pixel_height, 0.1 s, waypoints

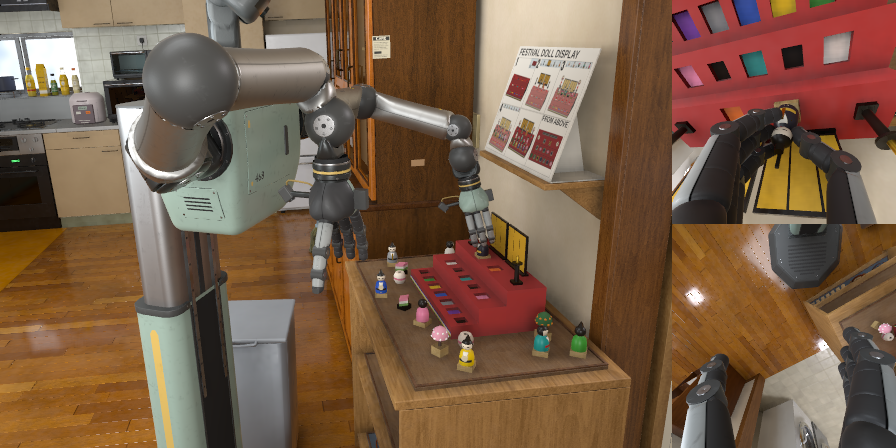R -15 358 902, 0 100 0, 36 0 93, 126, tips 0 -75 145, 23 74 147, 0 74 147, -23 74 147. L 384 550 1545, 23 97 -10, 13 7 99, 16, tips 0 16 145, 23 -11 145, 0 -17 148, -23 -10 146. Base. Camera 727, -1 30 95, 100 4 0

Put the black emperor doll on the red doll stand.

R335264369500500500500 L481238176497500502485t500495498i500500500m500509496r500499501 B500500500
